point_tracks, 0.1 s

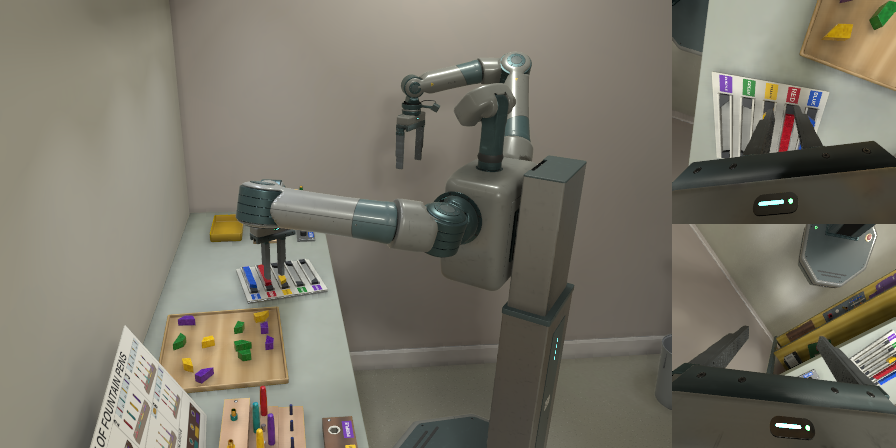R 257 -222 2093, 0 93 37, -56 31 -77, 128. L -187 148 1802, -1 93 38, -81 21 -54, 36. Base. Camera 886, 0 -93 -38
0: (409.8, 126.1, 2.048)
1: (417.7, 155.2, 2.150)
2: (398.0, 164.7, 2.036)
10: (272.1, 235.3, 1.757)
11: (265.2, 274.2, 1.787)
12: (281.3, 269.4, 1.817)
base: (0.000, 0.000, 0.000)

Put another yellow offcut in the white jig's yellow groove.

0: (409.8, 126.1, 2.047)
1: (417.6, 155.2, 2.149)
2: (397.9, 164.8, 2.036)
10: (263.0, 240.6, 1.711)
11: (258.4, 281.5, 1.734)
12: (270.6, 274.3, 1.777)
